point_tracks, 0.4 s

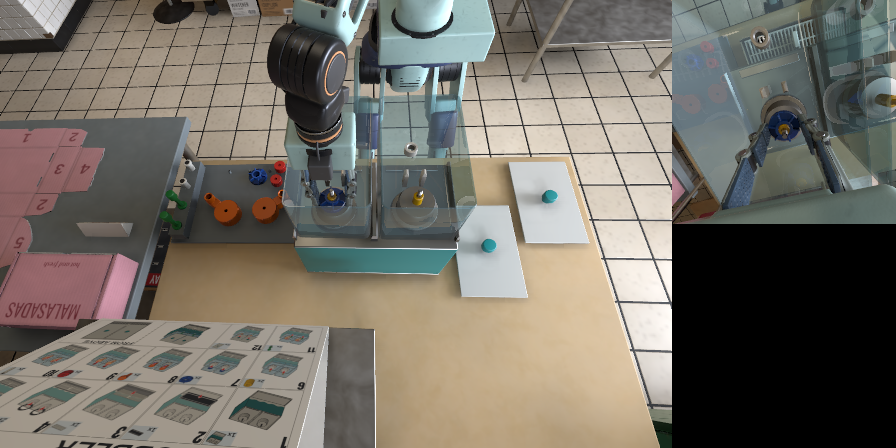R -8 -54 599, 8 42 90, 100 2 -9, 50. Base. Camera 780, -7 -41 -91
0: (323.6, 154.7, 0.491)
1: (312.2, 193.7, 0.603)
2: (349.3, 194.1, 0.596)
base: (0.000, 0.000, 0.000)

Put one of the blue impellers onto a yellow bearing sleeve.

0: (323.7, 154.7, 0.491)
1: (307.8, 193.7, 0.603)
2: (353.8, 194.2, 0.595)
